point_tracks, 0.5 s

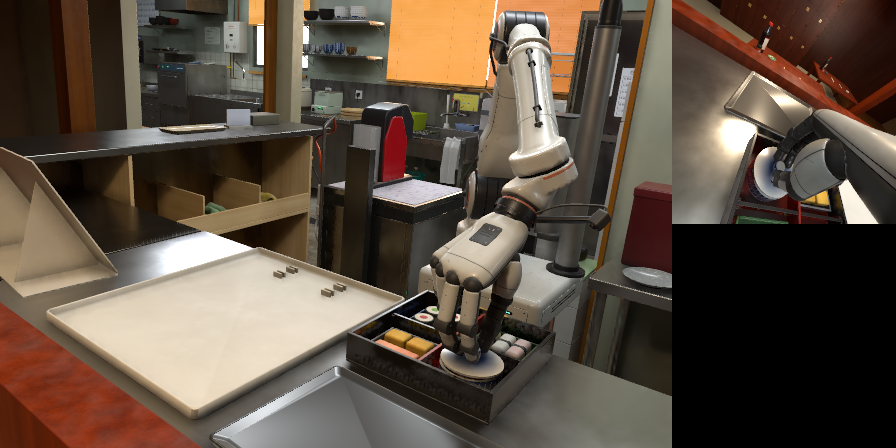R 208 180 844, -5 96 28, -81 12 -57, 13, tips 23 49 177, 34 84 178, 9 84 177, -14 61 79, -31 59 72. Base. Camera 1407, 5 -96 -28
0: (484.0, 267.9, 0.810)
1: (481.1, 340.2, 0.853)
2: (466.2, 345.6, 0.834)
3: (0.023, 0.049, 0.177)
4: (0.034, 0.084, 0.178)
5: (0.009, 0.084, 0.177)
6: (-0.014, 0.061, 0.079)
7: (-0.031, 0.059, 0.072)
base: (0.000, 0.000, 0.000)

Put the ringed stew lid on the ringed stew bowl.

0: (483.7, 270.8, 0.811)
1: (477.8, 343.9, 0.851)
2: (468.9, 347.2, 0.839)
3: (0.023, 0.055, 0.175)
4: (0.033, 0.081, 0.177)
5: (0.009, 0.082, 0.176)
6: (-0.015, 0.061, 0.079)
7: (-0.030, 0.059, 0.073)
